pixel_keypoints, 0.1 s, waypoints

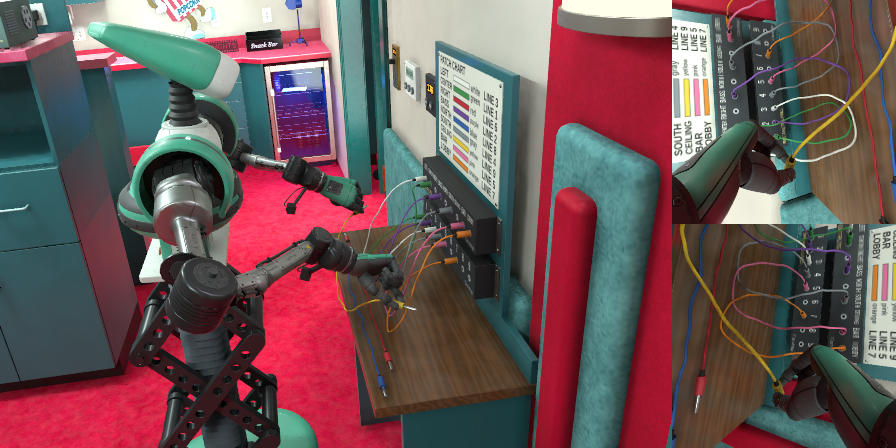R 131 167 1289, 61 78 -13, 61 -36 71, 1, tips 15 35 124, 17 58 126, 7 45 63, -10 43 56, -22 42 51. L 60 -41 1702, 49 36 80, -80 -20 57, 1, tips 15 -36 125, 15 -58 127, 6 -45 63, -10 -43 56, -22 -42 51. Base. Camera 1638, -8 -91 -41

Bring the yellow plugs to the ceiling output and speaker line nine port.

R541547481578610501579604499t502515495i502485494m500500500r500500500l500500500 L500407479526438469528439471t501482494i503519493m500500501r500500500l501501501 B500500500
